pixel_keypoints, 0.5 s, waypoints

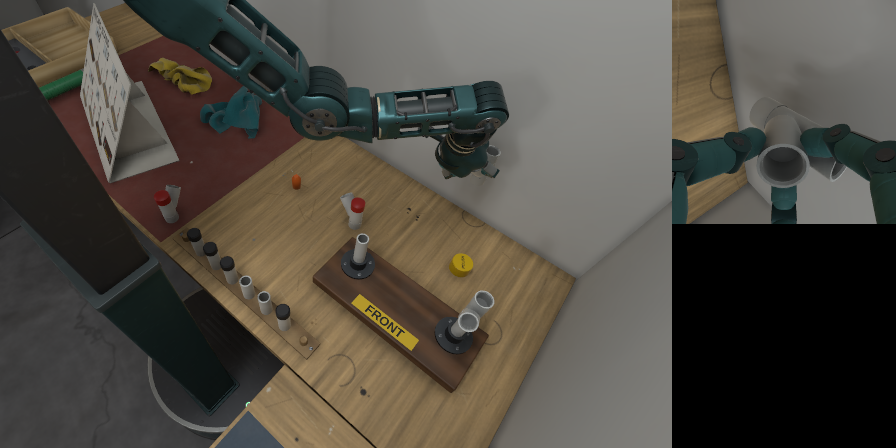R 306 -128 850, 53 12 84, 78 -45 -43, 27, tips 0 -23 152, 19 11 152, -19 11 152. Base. Camera 832, 6 -58 -81

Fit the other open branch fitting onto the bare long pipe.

R625390500632416496645405504t500517492i480486488m520489489 B498500500
